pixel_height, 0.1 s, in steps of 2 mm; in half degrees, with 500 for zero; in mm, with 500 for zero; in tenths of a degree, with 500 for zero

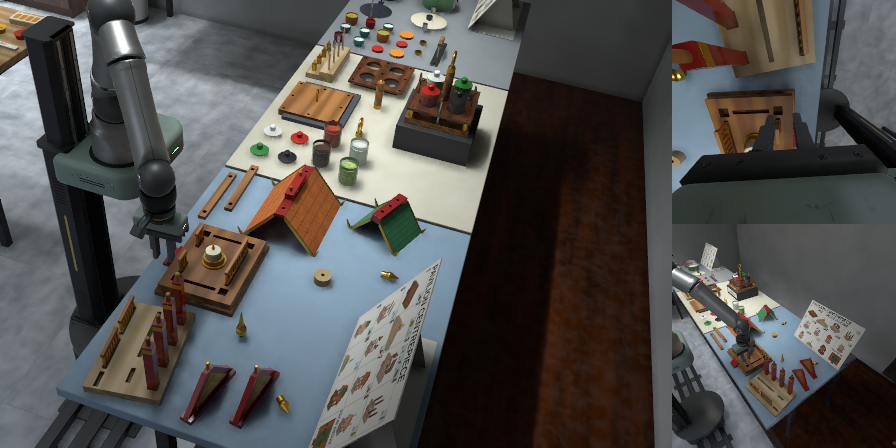R -283 1151 1154, 0 100 1, -97 0 24, 25. Base. Camera 2149, 6 66 75, 100 -10 0

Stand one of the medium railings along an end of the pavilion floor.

R147269495500496500500
